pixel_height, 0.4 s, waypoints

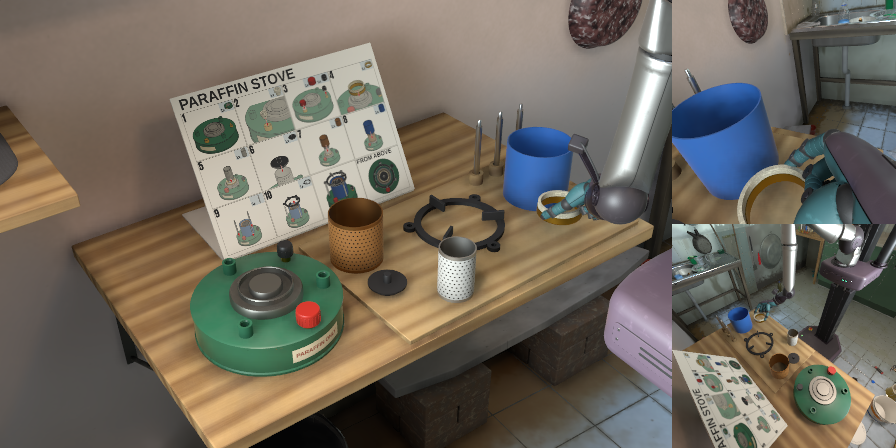R 370 802 1235, -50 69 52, 73 0 69, 49, tips 15 4 125, 16 91 126, 6 44 65, -10 40 58, -21 40 52. Base. Camera 868, -2 56 83, 100 4 0

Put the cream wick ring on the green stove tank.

R518183135500479500486t501515500i501486501m500500498r500500499l500500499 B500500500
